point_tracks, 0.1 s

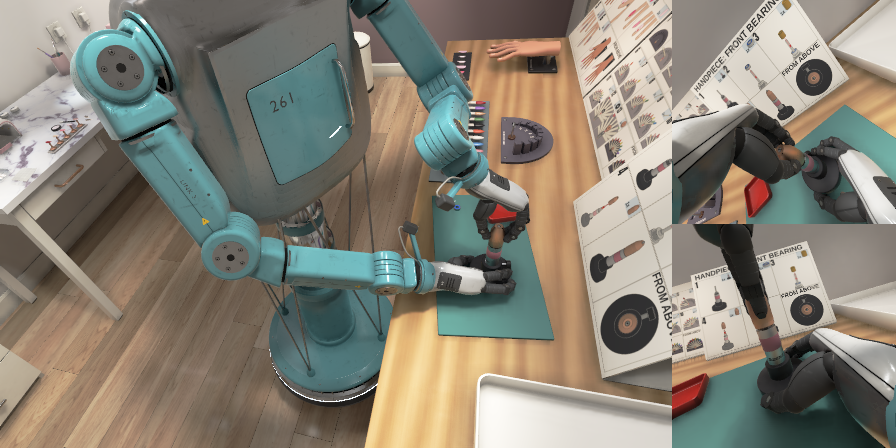R 301 87 836, 68 -14 72, 71 34 -61, 67, tips 17 13 125, 22 91 128, 5 101 126. L 296 16 756, 14 69 71, -98 2 18, 19, tips 16 -28 124, 24 -62 126, 6 -62 125. Base. Camera 719, -14 -69 -71
0: (455.5, 280.0, 0.750)
1: (464.3, 257.6, 0.863)
2: (504.6, 275.1, 0.809)
3: (0.017, 0.013, 0.125)
4: (0.022, 0.091, 0.128)
5: (0.005, 0.101, 0.126)
10: (506.9, 181.7, 0.671)
11: (485.8, 232.1, 0.759)
12: (508.1, 231.7, 0.752)
13: (0.016, -0.028, 0.124)
14: (0.024, -0.062, 0.126)
15: (0.006, -0.062, 0.125)
base: (0.000, 0.000, 0.000)

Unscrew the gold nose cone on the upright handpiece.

0: (456.2, 280.6, 0.750)
1: (467.7, 259.2, 0.858)
2: (501.1, 274.2, 0.814)
3: (0.021, 0.044, 0.119)
4: (0.017, 0.082, 0.128)
5: (0.007, 0.079, 0.125)
10: (506.1, 182.0, 0.671)
11: (489.5, 232.0, 0.758)
12: (503.2, 231.6, 0.754)
13: (0.017, -0.037, 0.122)
14: (0.023, -0.056, 0.124)
15: (0.006, -0.056, 0.123)
